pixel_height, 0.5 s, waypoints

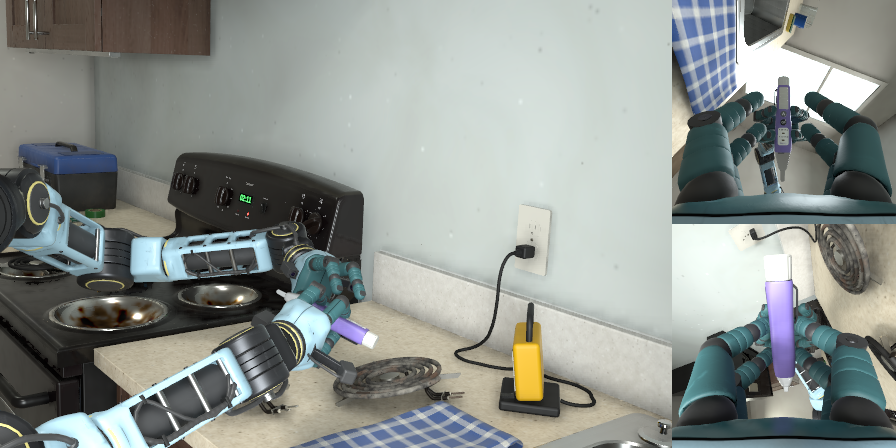R 1 341 1089, 37 4 93, -35 93 10, 16, tips 18 -17 130, 19 15 130, -19 16 130, -19 -16 130. L 18 343 1153, 38 17 -91, 34 -94 -3, 38, tips 19 27 131, 19 -27 131, -19 -27 131, -19 27 131. Camera 514, 1 19 98, 100 -4 0

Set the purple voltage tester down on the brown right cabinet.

R326318173500500500485t500527486i501461474m501458469r501542467 L341316168503503498500i500499500m500501500r500500500
